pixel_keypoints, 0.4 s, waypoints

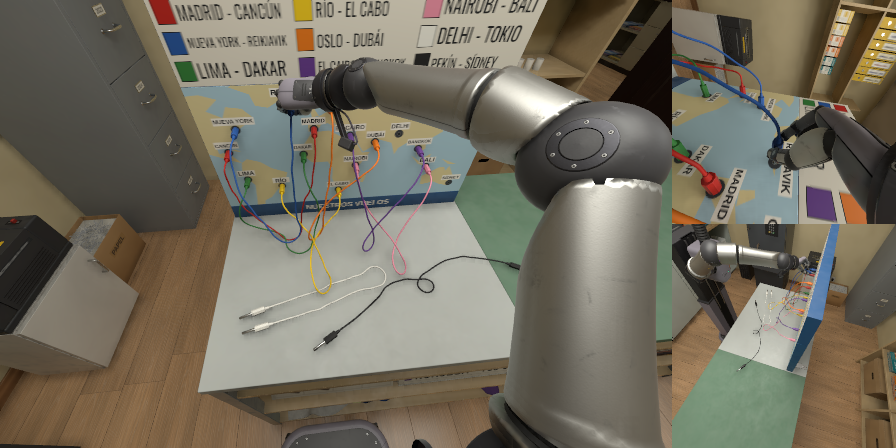R -94 -234 544, -26 -14 96, -96 -9 -27, 3, tips 12 28 105, 13 49 106, 5 38 53, -9 36 47. Base. Head -6 49. Camera 609, 0 -66 -75

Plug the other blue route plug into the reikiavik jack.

R461298513458329509450327512t504523491i505477490m500500500r500500500
